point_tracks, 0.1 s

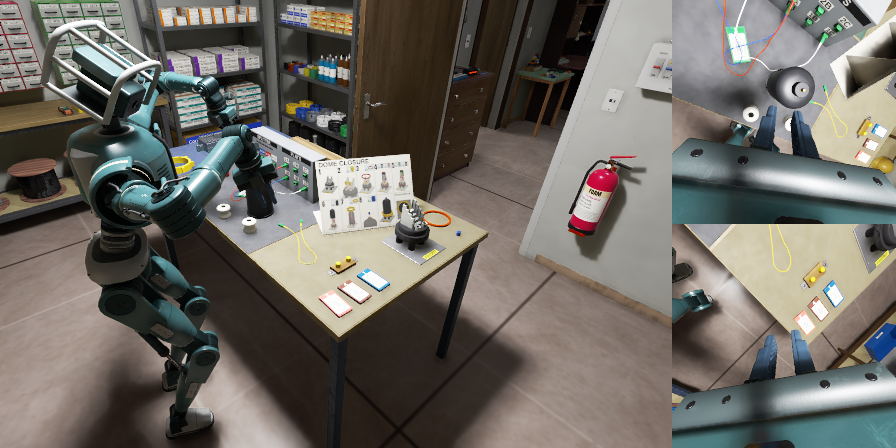R -192 -65 1095, 27 73 63, 93 -37 3, 20. L -396 -334 1493, 28 73 63, 83 14 -53, 20. Base. Camera 884, 3 -84 -55
0: (250.4, 165.4, 1.019)
1: (261.0, 202.6, 1.094)
2: (274.2, 197.5, 1.096)
10: (218.7, 108.8, 1.418)
11: (236.7, 137.2, 1.483)
12: (229.6, 136.9, 1.504)
base: (0.000, 0.000, 0.000)

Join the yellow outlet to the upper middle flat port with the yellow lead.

0: (250.5, 165.4, 1.019)
1: (261.1, 202.6, 1.095)
2: (274.2, 197.4, 1.096)
10: (220.2, 110.3, 1.419)
11: (238.0, 138.6, 1.484)
12: (230.6, 138.4, 1.505)
